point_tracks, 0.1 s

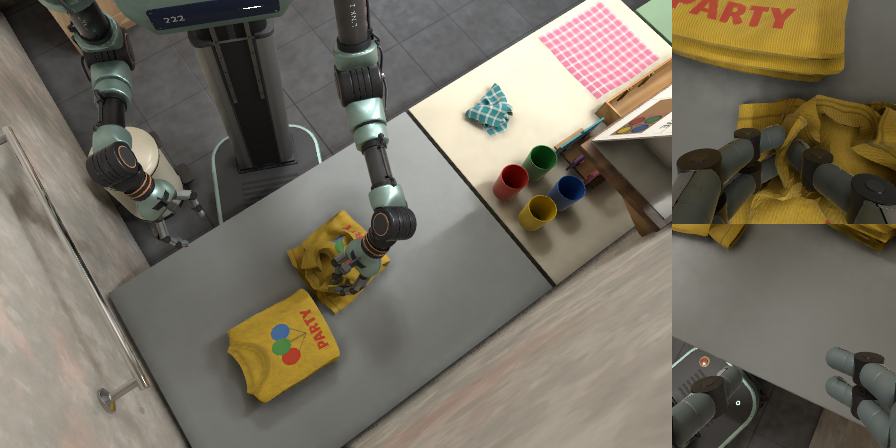R -333 6 1135, 40 51 76, -48 83 -30, 59, tips 0 -39 145, 12 38 147, -12 38 147. L 10 140 1173, -46 60 65, -62 -75 25, 0, tips 0 10 147, 12 -7 148, -12 -6 148. Base. Camera 1197, 1 -33 -94
0: (152.2, 196.5, 1.044)
1: (198.0, 211.2, 1.147)
2: (178.2, 240.1, 1.123)
3: (0.000, -0.039, 0.145)
4: (0.012, 0.038, 0.147)
5: (-0.012, 0.038, 0.147)
10: (364.7, 254.3, 1.094)
11: (336.5, 279.6, 1.175)
12: (341.8, 286.2, 1.170)
13: (0.000, 0.010, 0.147)
14: (0.012, -0.007, 0.148)
15: (-0.012, -0.006, 0.148)
base: (0.000, 0.000, 0.000)

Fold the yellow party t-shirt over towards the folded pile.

0: (152.1, 196.3, 1.044)
1: (198.0, 210.9, 1.147)
2: (178.1, 240.0, 1.123)
3: (0.000, -0.039, 0.146)
10: (353.5, 259.7, 1.090)
11: (325.7, 284.4, 1.171)
12: (330.8, 291.1, 1.166)
13: (0.000, -0.005, 0.140)
14: (0.012, 0.004, 0.142)
15: (-0.012, 0.006, 0.143)
base: (-0.003, 0.011, 0.018)
